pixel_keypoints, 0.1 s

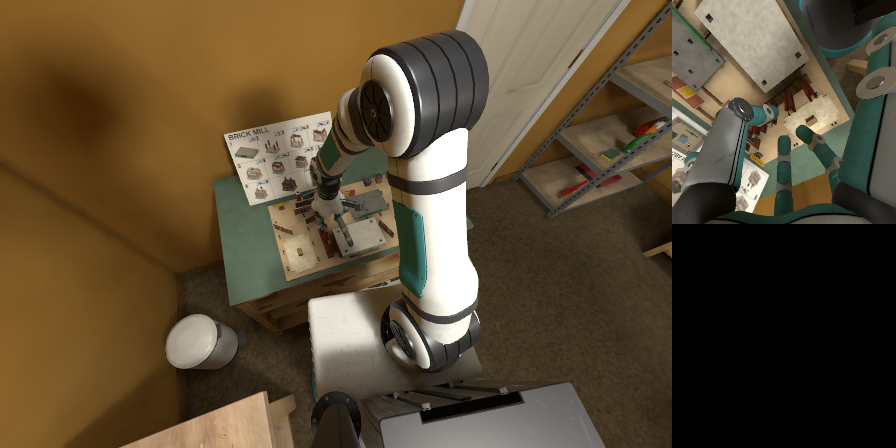R -23 -13 867, 0 52 86, -95 26 -15, 32, tips 0 -24 146, 113 -36 129, 14 20 146, -14 20 147, -113 -37 129. Base. Camera 920, 0 -51 -86

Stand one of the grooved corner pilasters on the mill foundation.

R489467508498495508483501507t500500500i500500500m500500500r500500500l500500501 B500500500
